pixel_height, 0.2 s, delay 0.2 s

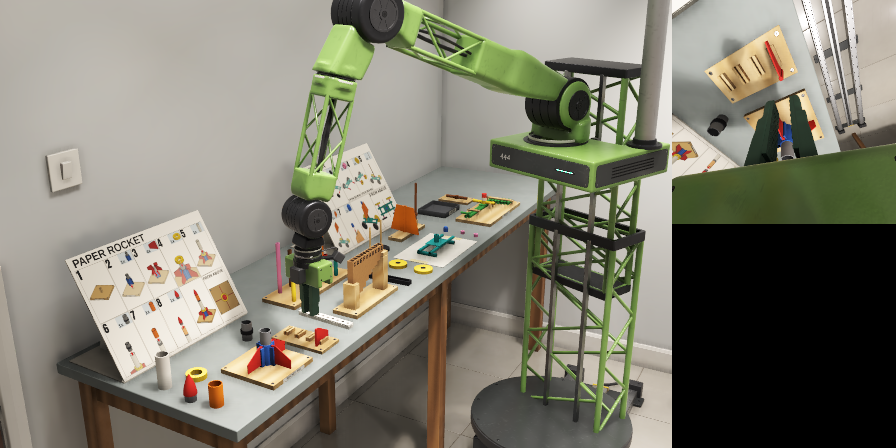R -80 776 1647, 0 100 -1, 72 0 -70, 16. Base. Camera 874, -1 32 95, 100 3 0

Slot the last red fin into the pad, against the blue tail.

R319319072501478500500 B500500500
